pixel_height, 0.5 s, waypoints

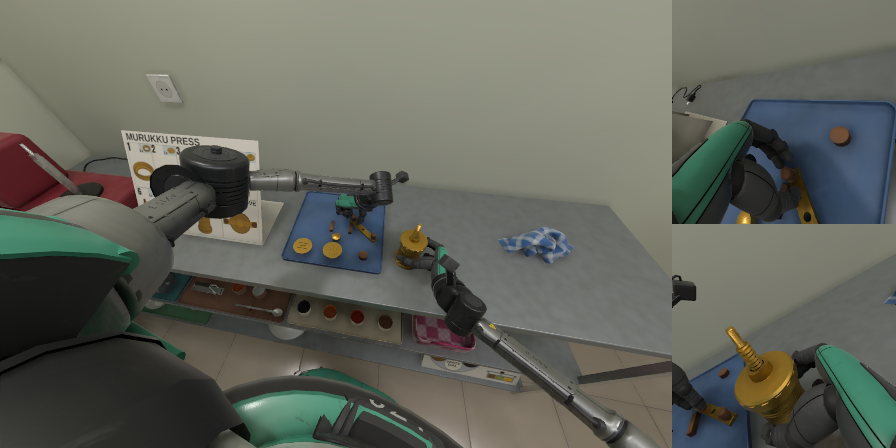R 188 517 348, -59 49 64, 74 0 67, 52, tips 15 10 125, 24 77 126, 6 78 125, -10 41 64, -22 39 58. L 43 532 485, 0 100 0, 61 0 -79, 29, tips 15 -25 124, 24 -69 125, 7 -68 125, -10 -40 66, -21 -39 60. Base. Head 23 46. Camera 560, -2 76 65, 100 3 0

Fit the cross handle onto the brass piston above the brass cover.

R408249043500500500497t500502500m500499500r500500501l500500501 L353217028500500500485t500493500i500508501m500511500r500500500l501500500 B500500500
